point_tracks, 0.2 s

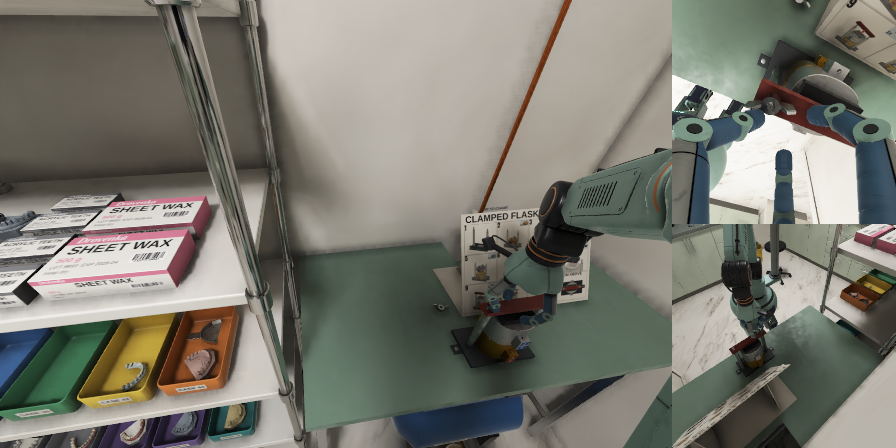R 370 177 538, 0 80 60, 100 -4 5, 47, tips 0 -28 145, 28 16 147, -29 16 147. Base. Camera 663, 0 -80 -60
0: (534.9, 266.5, 0.466)
1: (493.2, 306.4, 0.536)
2: (523.3, 304.7, 0.540)
3: (0.000, -0.028, 0.145)
4: (0.028, 0.016, 0.147)
5: (-0.029, 0.016, 0.147)
base: (0.000, 0.000, 0.000)

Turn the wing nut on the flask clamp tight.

0: (528.7, 263.4, 0.473)
1: (487.6, 303.3, 0.543)
2: (519.1, 302.3, 0.545)
3: (0.000, -0.033, 0.147)
4: (0.029, 0.017, 0.147)
5: (-0.029, 0.017, 0.147)
